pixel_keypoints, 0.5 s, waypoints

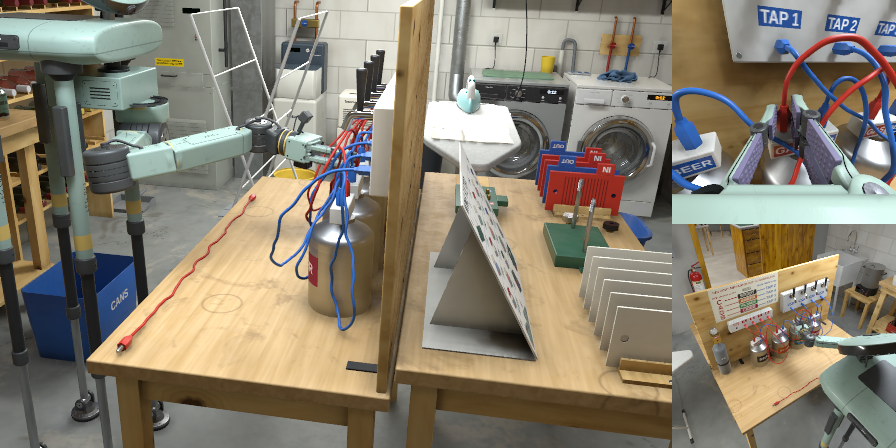R 33 -146 1473, 90 27 -35, -42 28 -86, 17. Base. Camera 1458, 3 -93 -36

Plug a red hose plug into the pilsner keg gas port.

R468393503516412500512415509 B500500500
